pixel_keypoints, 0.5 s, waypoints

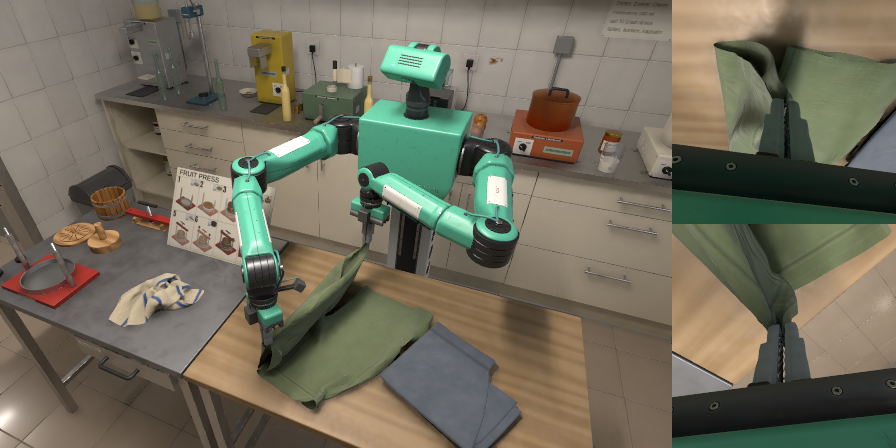R -173 286 1033, -2 86 50, 55 43 -72, 3. L 96 44 1269, -5 85 52, 83 33 -46, 2. Camera 985, 0 -82 -58

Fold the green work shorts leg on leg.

R445631479446681481449695472 L558489467559541472549538471
